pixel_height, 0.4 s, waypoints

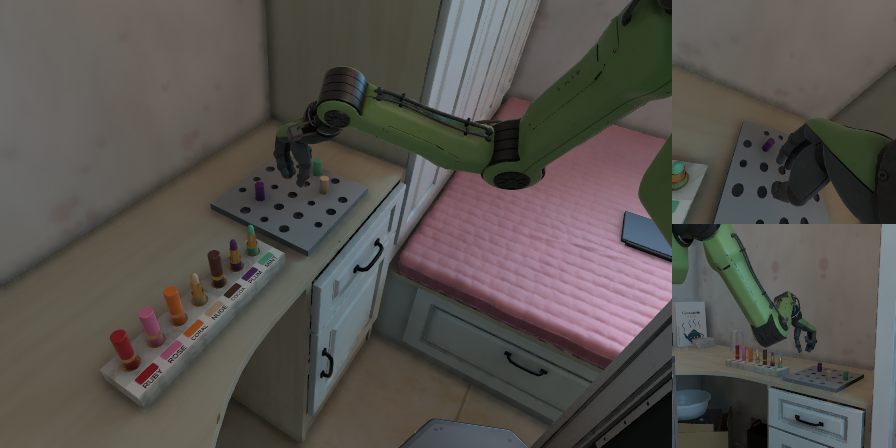R -48 471 656, 0 100 -1, -60 0 80, 24, tips 15 27 124, 24 66 125, 7 67 125, -10 41 66. Camera 601, 4 67 74, 100 -6 0

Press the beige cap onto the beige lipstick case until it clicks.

R321155122501557500501t500501500i500500500m500500500r500500500
